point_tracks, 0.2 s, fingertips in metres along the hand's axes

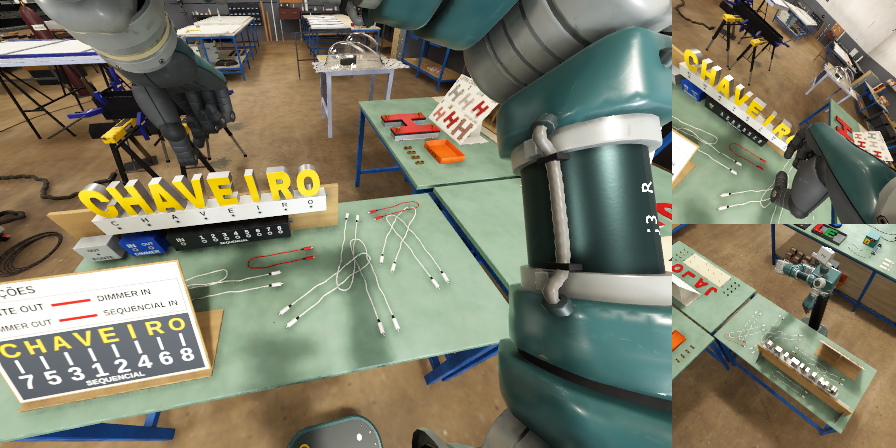R -182 -93 302, 0 70 72, -20 -70 68, 10, tips 17 29 106, 17 65 108, 6 44 74, -10 40 66, -21 39 60. Base. Head -11 46. Camera 666, 0 -70 -72
0: (146.7, 40.2, 0.216)
1: (197.8, 160.0, 0.292)
2: (202.5, 149.1, 0.312)
3 thumb: (0.017, 0.029, 0.106)
4 index: (0.017, 0.065, 0.108)
5 middle: (0.006, 0.044, 0.074)
6 ring: (-0.010, 0.040, 0.066)
7 little: (-0.021, 0.039, 0.060)
base: (0.000, 0.000, 0.000)
head: (-0.200, 0.799)

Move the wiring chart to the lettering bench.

0: (142.9, 41.0, 0.216)
1: (195.2, 160.5, 0.292)
2: (200.1, 149.5, 0.312)
4 index: (0.018, 0.065, 0.107)
5 middle: (0.006, 0.043, 0.075)
6 ring: (-0.010, 0.040, 0.067)
base: (0.001, 0.028, -0.003)
head: (-0.199, 0.799)
